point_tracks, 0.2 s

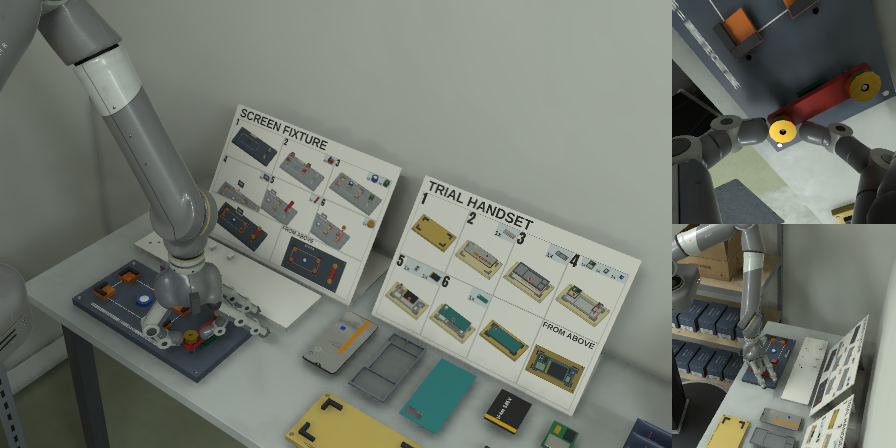R -260 208 1260, -8 81 58, 93 -15 34, 28, tips 0 -27 158, 30 125 157, 0 25 160, -30 125 157. Base. Camera 964, 8 -81 -58
0: (187.7, 287.8, 1.191)
1: (177.3, 341.1, 1.252)
2: (204.1, 335.5, 1.268)
3: (0.000, -0.027, 0.158)
4: (0.030, 0.125, 0.157)
5: (0.000, 0.025, 0.160)
6: (-0.030, 0.125, 0.157)
base: (0.000, 0.000, 0.000)

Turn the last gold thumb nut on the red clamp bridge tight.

0: (187.6, 287.7, 1.191)
1: (179.4, 340.4, 1.254)
2: (201.9, 336.0, 1.267)
3: (0.000, -0.022, 0.158)
4: (0.030, 0.124, 0.158)
5: (0.000, 0.020, 0.160)
6: (-0.030, 0.124, 0.158)
